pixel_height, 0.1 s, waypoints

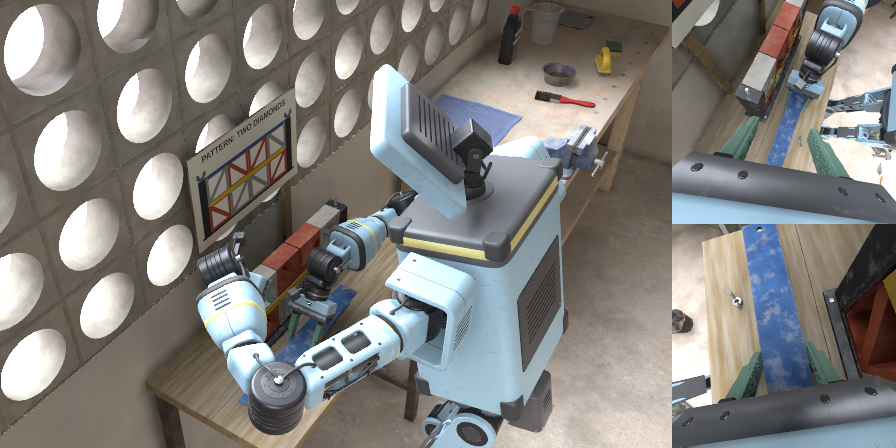R -71 1404 1294, -26 86 -44, -85 1 53, 58. L -170 1140 1192, 22 82 53, 92 0 -39, 68. Base. Camera 1453, 1 62 78, 100 -1 0

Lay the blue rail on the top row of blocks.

R309311117498501502490 L253292314500501500500 B500500500
